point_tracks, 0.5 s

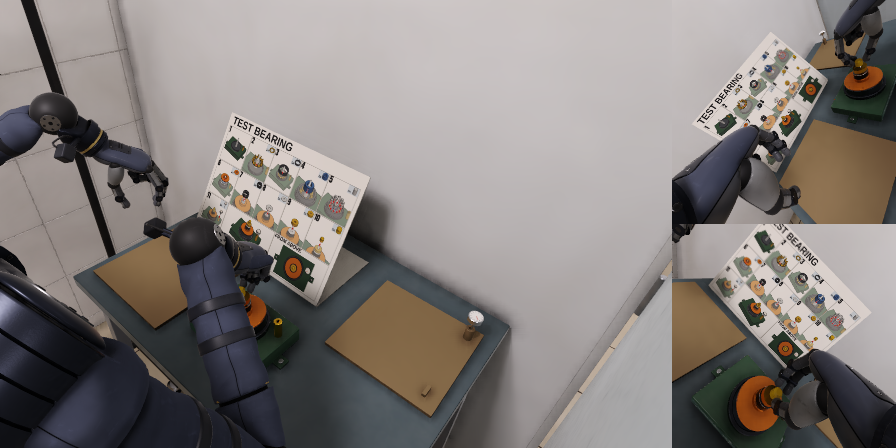R -171 119 815, -6 78 62, 43 -54 72, 13, tips 17 33 124, 24 63 125, 6 59 124, -10 43 56, -22 42 51. L -405 -50 927, -6 79 62, -94 17 -30, 43, tips 15 -18 124, 24 -76 125, 7 -75 125, -10 -40 66, -21 -39 59. Base. Camera 1568, 6 -79 -62
0: (236.6, 238.0, 0.741)
1: (236.2, 294.0, 0.803)
2: (246.7, 282.5, 0.826)
3: (0.017, 0.033, 0.124)
4: (0.024, 0.063, 0.125)
5: (0.006, 0.059, 0.124)
6: (-0.010, 0.043, 0.056)
7: (-0.022, 0.042, 0.051)
10: (126.9, 147.8, 0.853)
11: (123.7, 201.5, 0.917)
12: (156.2, 196.9, 0.936)
13: (0.015, -0.018, 0.124)
14: (0.024, -0.076, 0.125)
15: (0.007, -0.075, 0.125)
16: (-0.010, -0.040, 0.066)
17: (-0.021, -0.039, 0.059)
base: (0.000, 0.000, 0.000)

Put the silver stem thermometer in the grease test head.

0: (299.5, 233.9, 0.739)
1: (291.5, 292.7, 0.797)
2: (305.8, 276.8, 0.830)
3: (0.016, 0.025, 0.124)
4: (0.023, 0.068, 0.125)
5: (0.007, 0.068, 0.125)
6: (-0.010, 0.041, 0.064)
7: (-0.021, 0.040, 0.059)
10: (126.9, 147.8, 0.852)
11: (123.8, 201.5, 0.917)
12: (156.1, 196.9, 0.936)
14: (0.024, -0.075, 0.125)
